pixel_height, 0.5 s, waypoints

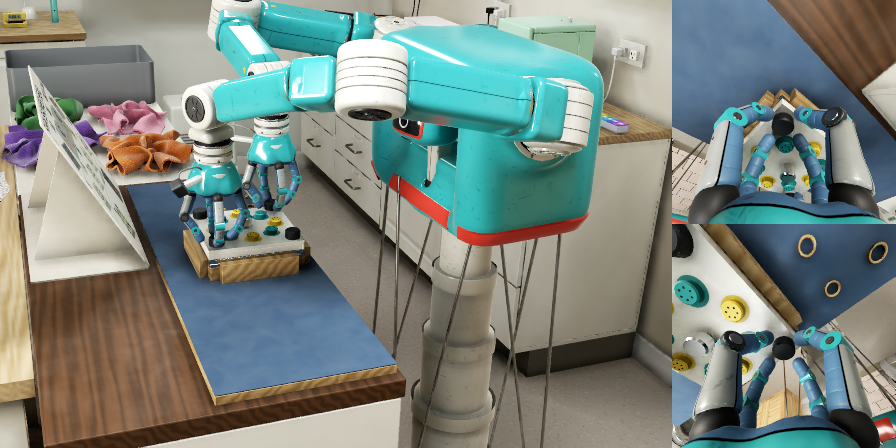R -98 567 1459, 0 100 1, 91 -1 42, 34, tips 0 -24 123, 23 0 123, 0 23 123, -24 0 123. L -178 565 1296, 0 100 1, -96 0 -27, 35, tips 0 24 123, 24 0 123, 0 -24 123, -23 0 123. Base. Camera 656, 1 39 92, 100 -3 0

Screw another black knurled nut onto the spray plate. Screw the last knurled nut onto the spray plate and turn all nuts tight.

R271201085500420499488t500507500i494500500m500494500r507500500 L215235088500422499486t500493500i494500500m500508500r506500500 B500500500
